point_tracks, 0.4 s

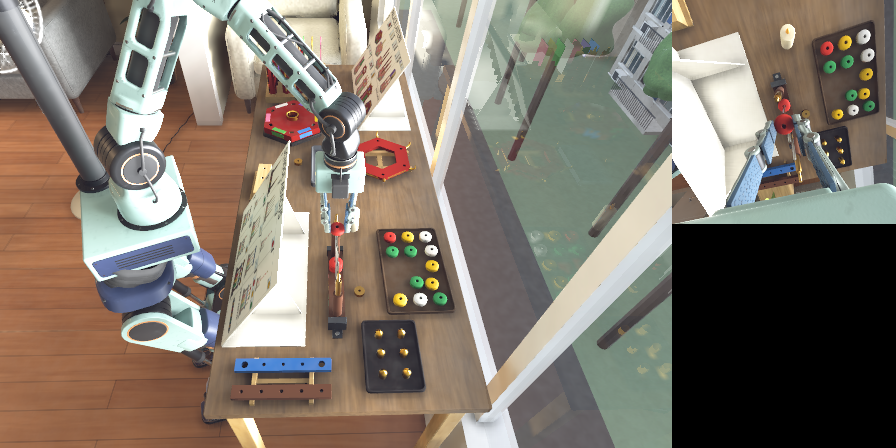R 3 -3 944, -3 66 75, 100 0 4, 31. Base. Camera 921, 2 -66 -75
0: (338.1, 182.9, 0.853)
1: (325.1, 221.9, 0.943)
2: (347.8, 221.8, 0.945)
base: (0.000, 0.000, 0.000)

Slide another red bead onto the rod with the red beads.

0: (337.3, 198.5, 0.888)
1: (325.8, 234.7, 0.977)
2: (346.0, 234.6, 0.979)
